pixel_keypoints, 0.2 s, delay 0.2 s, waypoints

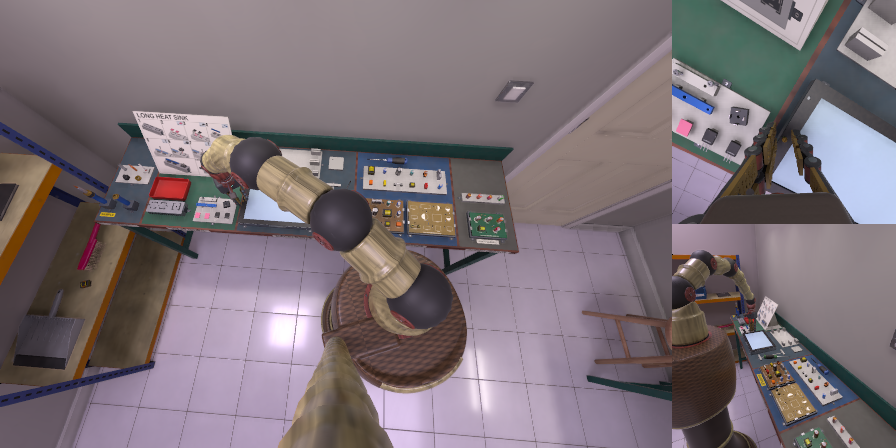R -417 -112 1126, -1 36 93, 88 -44 18, 23. Base. Camera 1053, 1 -36 -93

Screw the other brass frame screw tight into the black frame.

R394442499403469495406456502 B500499500
